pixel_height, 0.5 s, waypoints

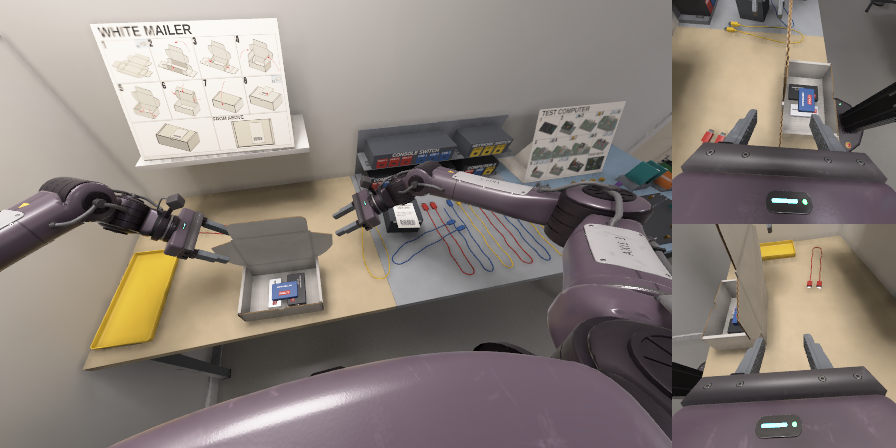R 9 536 423, -81 57 -11, -14 0 99, 55. L -288 497 321, 70 70 10, 14 0 -99, 76. Base. Camera 691, 0 79 62, 100 0 0

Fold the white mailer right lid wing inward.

R331224154500499500500 L242246176501500500492 B500500500
